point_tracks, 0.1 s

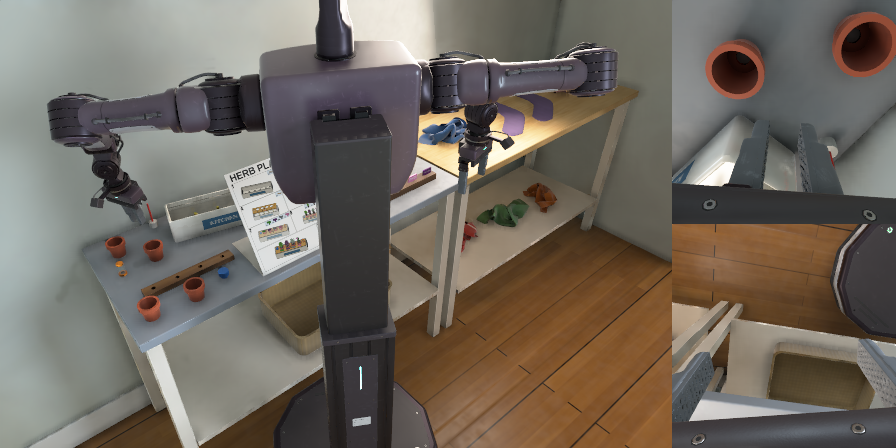R 384 -124 1470, 4 81 59, -62 49 -62, 110. L -579 -17 1520, 12 68 72, -89 -25 38, 22. Base. Camera 985, -4 -80 -59
0: (476.0, 140.7, 1.399)
1: (481.2, 169.2, 1.511)
2: (460.3, 189.2, 1.430)
10: (119.5, 187.0, 1.434)
11: (131.2, 215.5, 1.528)
12: (142.0, 218.9, 1.512)
base: (0.000, 0.000, 0.000)

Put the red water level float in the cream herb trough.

0: (476.0, 140.6, 1.400)
1: (481.2, 169.1, 1.511)
2: (460.3, 189.1, 1.431)
10: (122.5, 184.2, 1.447)
11: (132.7, 210.7, 1.545)
12: (145.6, 211.9, 1.538)
